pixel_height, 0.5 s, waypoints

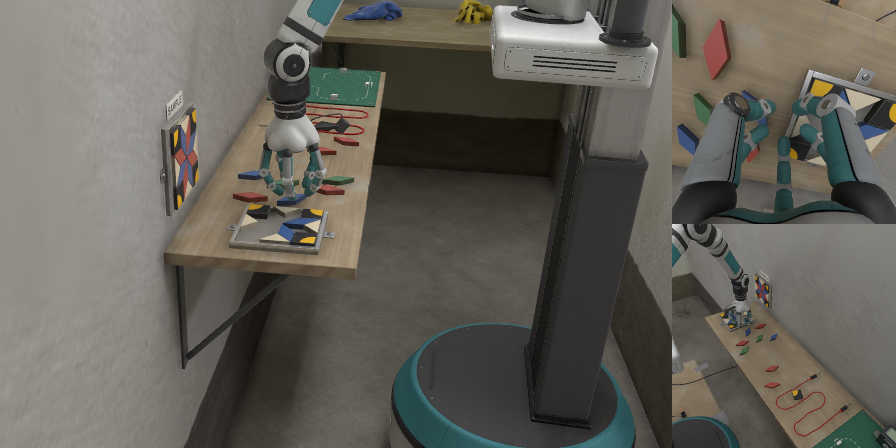R -57 592 1366, 7 100 3, -69 7 -72, 42, tips 0 -29 147, 28 -9 146, 17 23 147, -17 23 146, -27 -9 146. Base. Camera 645, 2 44 90, 100 -4 0

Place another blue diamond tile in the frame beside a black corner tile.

R290184036496483507501i500500500m500501499r500500500l500500500 B500500500
